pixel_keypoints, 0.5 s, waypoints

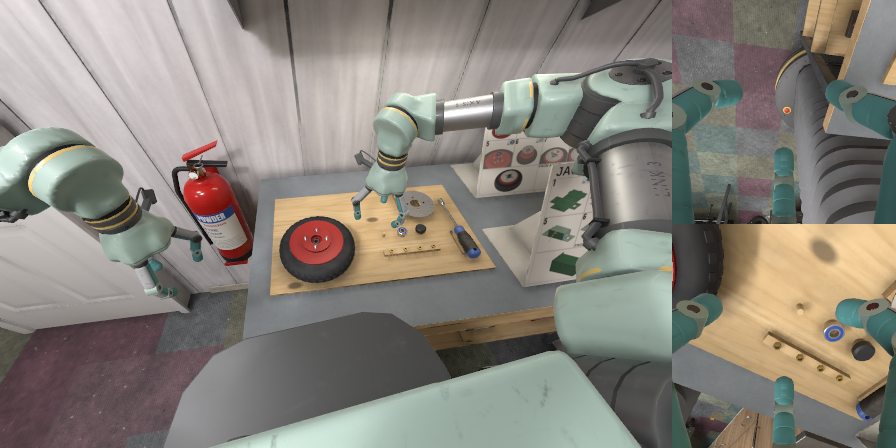R 114 -31 605, -1 65 76, 98 -14 13, 89, tips 0 -58 147, 44 25 147, -42 24 146. L -315 90 457, 0 64 76, 70 -54 46, 70, tips 0 43 147, 37 -21 147, -37 -21 147. Base. Head -13 49. Camera 555, 0 -65 -76

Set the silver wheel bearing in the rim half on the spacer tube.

R582439565557492562582488548t500519494i483490486m517490486 L299510499363545502313591496i500500500m500500500 B500500500
